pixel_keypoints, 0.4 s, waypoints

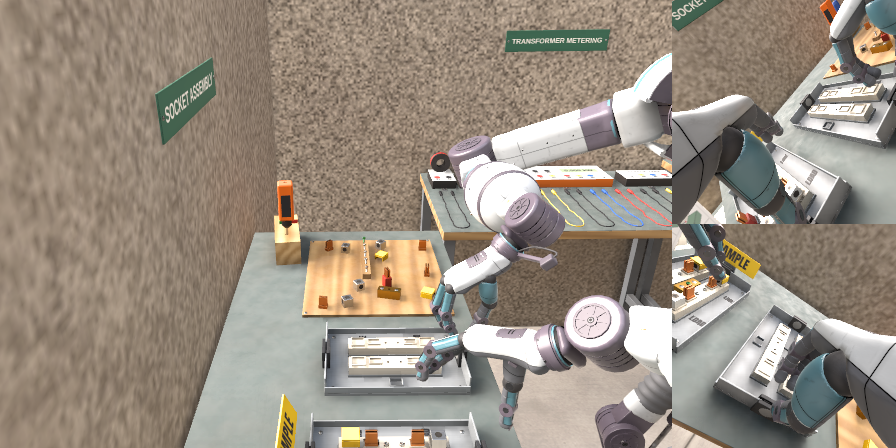R 254 204 1114, -2 92 39, -100 -2 -1, 24, tips 21 35 153, 33 80 154, 9 79 154. L 212 273 899, -30 84 45, 80 47 -36, 119, tips 21 14 152, 30 -130 154, 6 -130 154. Base. Camera 1592, -1 -91 -41

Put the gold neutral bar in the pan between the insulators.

R632564496635643496616643496t500501500i501501501m500501501 L660666500i500500500m500500500 B500500500
